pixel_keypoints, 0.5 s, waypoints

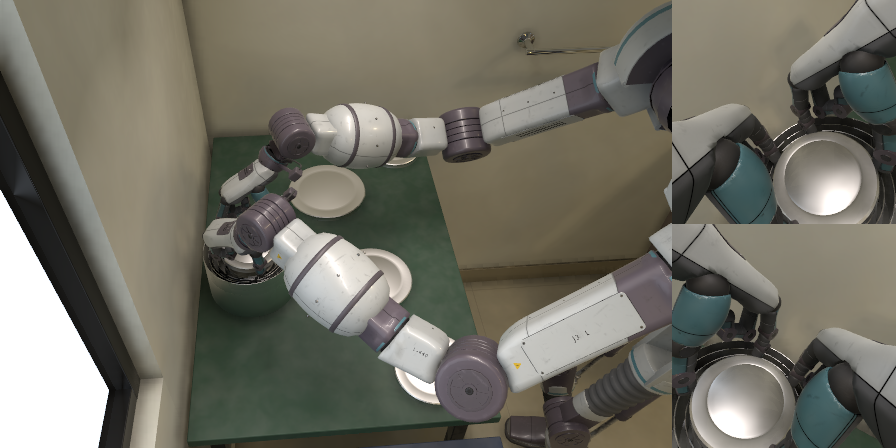R -201 10 1376, 1 79 61, -99 9 -9, 58, tips 19 3 153, 20 108 155, 9 56 78. L -213 77 1312, 5 57 82, 93 27 -25, 57, tips 19 -4 153, 20 -108 155, 9 -56 79. Base. Camera 1141, 0 -69 -72

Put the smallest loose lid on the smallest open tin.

R406442498425506497398509498t507509501i502493500m500500500 L391503502415556504389544501t508491501i501503500m500500500 B501500500
